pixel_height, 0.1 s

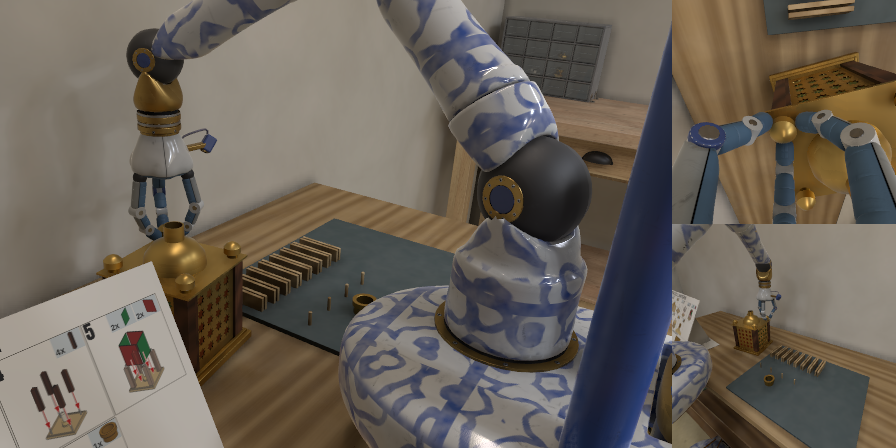R -235 374 834, 0 100 0, 39 0 -92, 23, tips 0 -21 147, 18 10 147, -14 9 147. Base. Camera 542, 2 39 92, 100 -6 0

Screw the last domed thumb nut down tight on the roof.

R165226169501561501481t500513495i487493494m510493494 B500500500
